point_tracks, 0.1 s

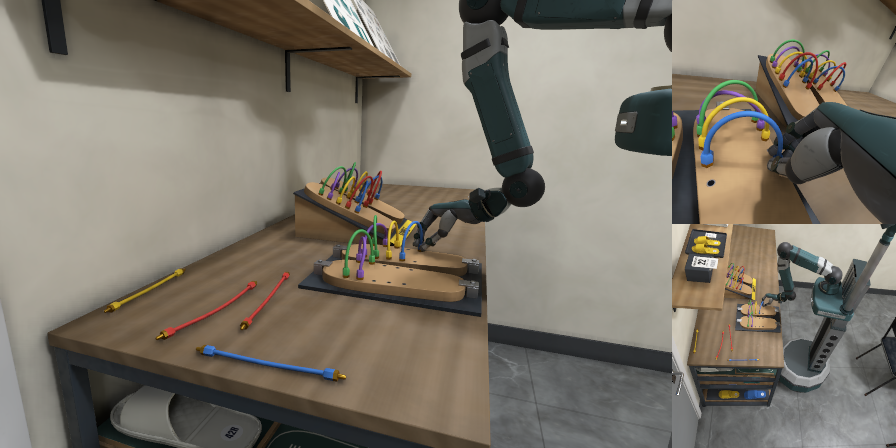R 196 46 896, -54 83 17, -40 -43 81, 2, tips 18 40 124, 25 56 126, 7 58 126. Base. Camera 307, 1 -97 -25
0: (453.9, 198.7, 0.876)
1: (425.1, 245.8, 0.887)
2: (419.6, 241.3, 0.905)
3: (0.018, 0.040, 0.124)
4: (0.025, 0.056, 0.126)
5: (0.007, 0.058, 0.126)
base: (0.000, 0.000, 0.000)

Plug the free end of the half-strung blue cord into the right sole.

0: (452.5, 198.1, 0.878)
1: (424.2, 245.2, 0.889)
2: (419.0, 241.1, 0.906)
3: (0.018, 0.061, 0.115)
4: (0.022, 0.042, 0.120)
5: (0.005, 0.045, 0.120)
